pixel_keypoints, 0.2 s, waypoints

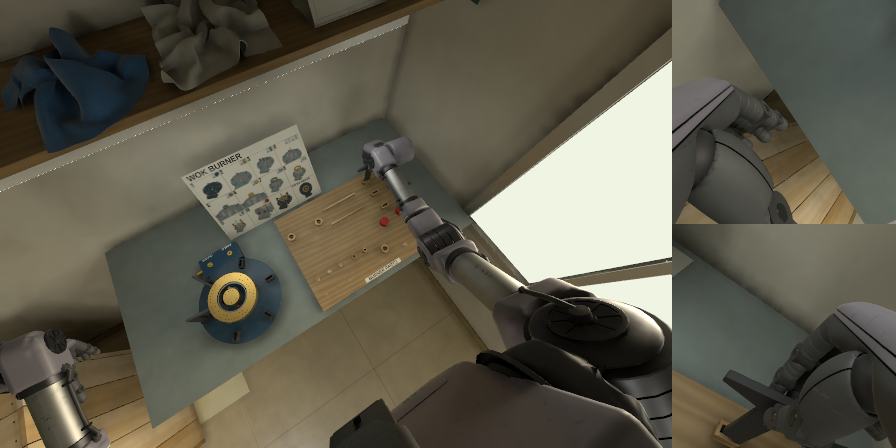R 127 -227 939, 0 36 93, -45 -83 32, 2, tips 15 37 124, 21 55 125, 5 54 126, -12 41 57, -27 39 52. L -577 346 563, 10 83 55, 56 41 -72, 96, tips 15 12 123, 26 -105 124, 5 -106 125, -16 -106 122, -40 -102 103. Base. Camera 943, 0 -36 -93

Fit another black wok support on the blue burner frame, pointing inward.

R539382447534416455534413452t504531485i499484493m500483491r500501499l500500500 L212679501246755501255692501 B500500500
